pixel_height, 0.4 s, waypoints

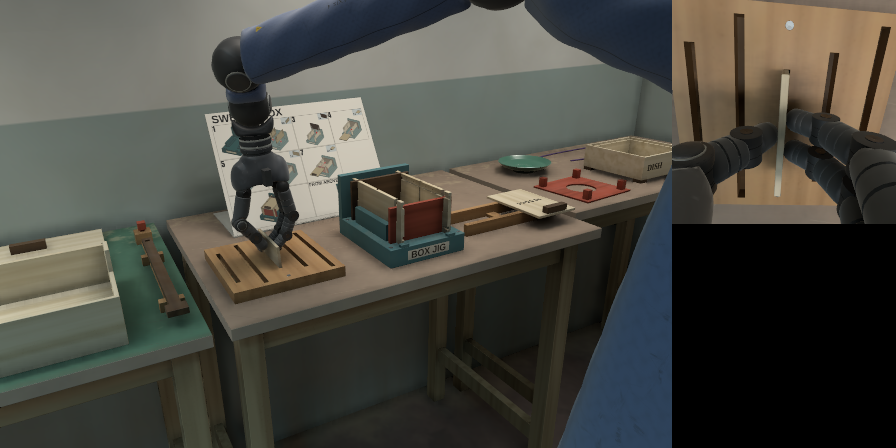R -148 405 999, 5 100 2, 89 -5 44, 5, tips 0 -17 177, 15 11 178, -15 11 178. Base. Camera 467, -1 35 94, 100 4 0

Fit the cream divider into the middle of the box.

R268238062500500500495t500526487i500483491m500480490 B500500500
